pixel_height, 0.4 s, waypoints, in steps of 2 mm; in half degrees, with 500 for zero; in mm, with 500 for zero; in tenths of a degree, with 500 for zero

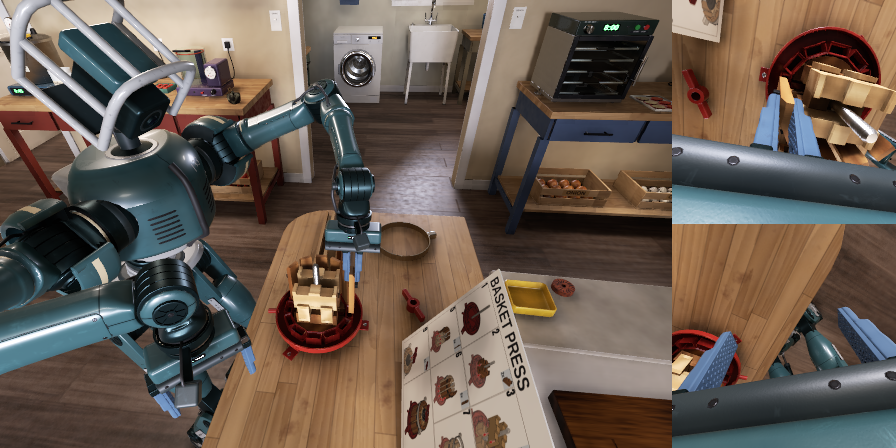R -196 500 261, 1 100 0, -83 1 -55, 106. L 23 536 520, -2 99 -16, -99 0 11, 11. Base. Camera 1504, -1 61 80, 100 2 0

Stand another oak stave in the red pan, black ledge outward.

R213384502 L349275481499500499489 B500500500
